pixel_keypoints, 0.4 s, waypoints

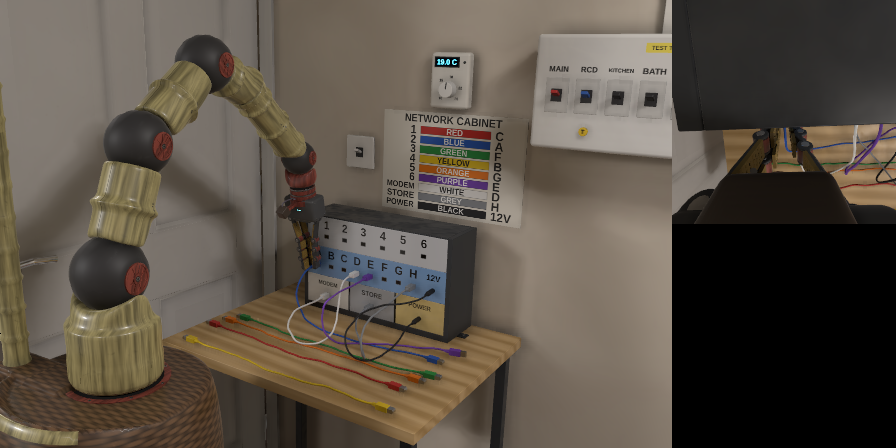R -62 93 1767, 10 92 39, 81 15 -56, 13. Camera 678, 1 -97 -25

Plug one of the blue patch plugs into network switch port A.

R470489500468550501481555498
